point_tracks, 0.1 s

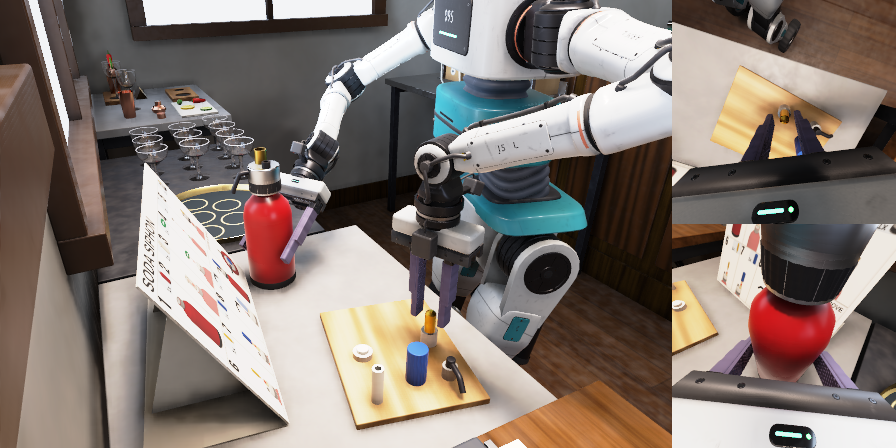R -139 51 979, -42 84 -35, -85 -22 48, 93. L 152 142 790, 2 89 45, 77 27 -58, 38. Base. Camera 1295, -2 -89 -45
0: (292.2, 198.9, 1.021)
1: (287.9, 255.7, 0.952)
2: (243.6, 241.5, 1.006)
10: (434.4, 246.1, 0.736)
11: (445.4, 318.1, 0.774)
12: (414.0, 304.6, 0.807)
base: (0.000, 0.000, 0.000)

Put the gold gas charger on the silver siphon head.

0: (292.2, 198.5, 1.021)
1: (285.8, 254.5, 0.954)
2: (245.4, 241.7, 1.003)
10: (434.3, 250.2, 0.739)
11: (445.0, 321.8, 0.776)
12: (413.7, 308.1, 0.810)
